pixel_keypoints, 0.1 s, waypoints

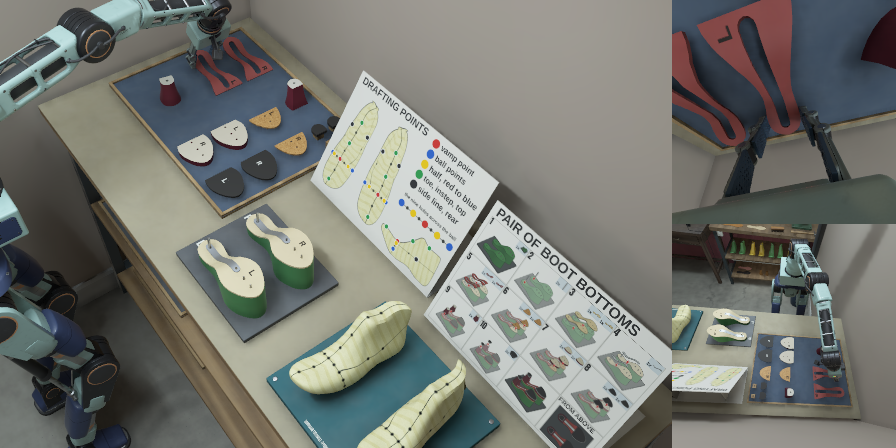R -363 -456 2037, -26 26 93, -81 47 -35, 53. Base. Camera 1323, 1 -64 -77

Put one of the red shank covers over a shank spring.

R370212493375238492356251494
